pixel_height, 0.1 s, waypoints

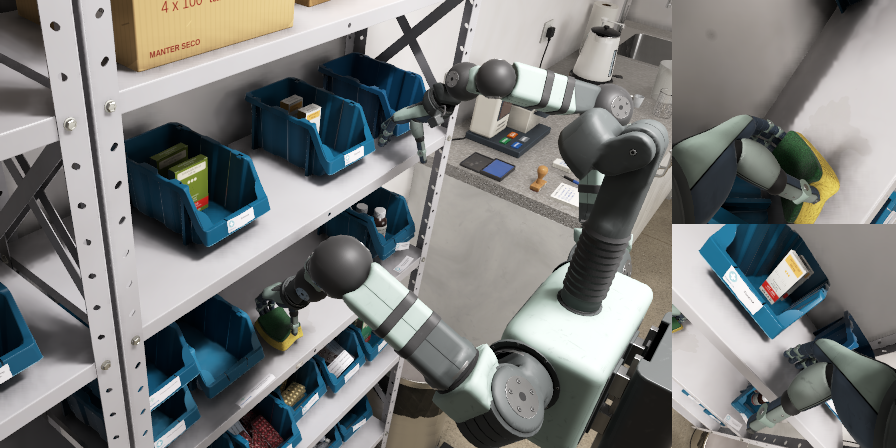R 194 628 1194, 0 100 0, -79 0 61, 81, tips 13 -10 103, 18 89 104, 3 90 105, -11 90 102. L -28 962 1035, -2 100 3, 67 4 -74, 68, tips 13 7 104, 17 -73 105, 3 -75 105, -11 -71 102. Camera 1012, 5 57 82, 100 -9 0

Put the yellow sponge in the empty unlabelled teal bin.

R402149383500500500500 L287308101508497509485t500495501i500501500r500502500
